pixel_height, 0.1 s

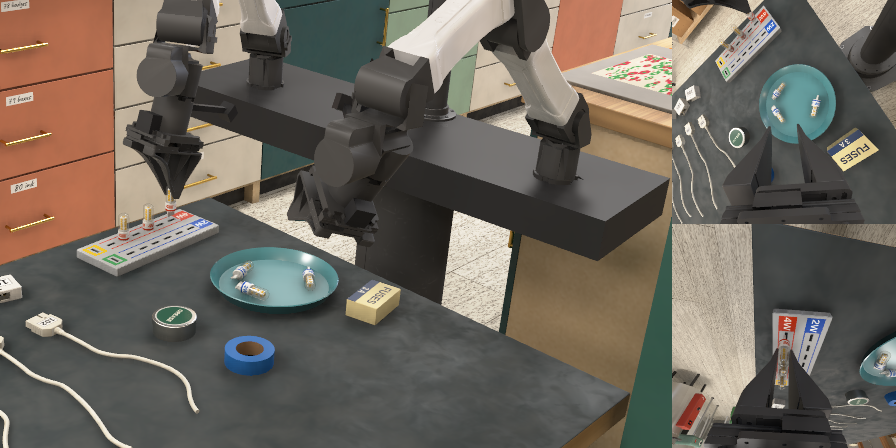R -196 636 1484, -19 96 -22, 78 1 -63, 15. L 2 568 1275, -44 86 27, 86 32 40, 34. Camera 697, 3 41 91, 100 -8 0

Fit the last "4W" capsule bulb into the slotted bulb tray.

R172190061499500500496 L304213129
